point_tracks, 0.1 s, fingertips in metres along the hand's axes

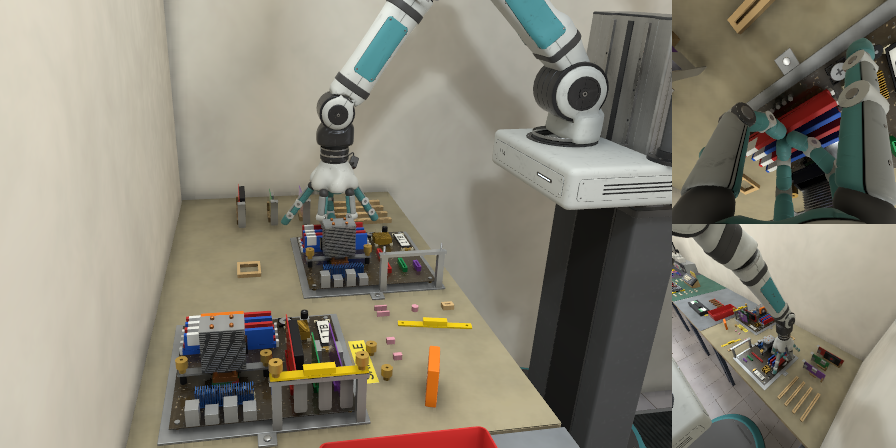R -7 4 1276, -2 92 39, 17 39 -90, 5, tips 0 -10 132, 99 -33 140, 7 9 133, -7 9 133, -100 -33 140. Base. Camera 1332, 1 -93 -38
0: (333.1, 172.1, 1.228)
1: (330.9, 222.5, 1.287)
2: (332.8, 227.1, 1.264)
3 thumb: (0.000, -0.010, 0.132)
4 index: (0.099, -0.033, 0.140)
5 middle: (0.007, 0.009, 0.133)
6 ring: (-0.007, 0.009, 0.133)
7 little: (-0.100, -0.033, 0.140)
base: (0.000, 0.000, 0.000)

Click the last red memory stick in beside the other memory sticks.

0: (333.0, 169.7, 1.227)
1: (331.1, 220.8, 1.283)
2: (332.6, 224.4, 1.265)
3 thumb: (0.000, -0.006, 0.129)
4 index: (0.099, -0.033, 0.141)
5 middle: (0.004, 0.006, 0.130)
6 ring: (-0.003, 0.004, 0.128)
7 little: (-0.099, -0.032, 0.141)
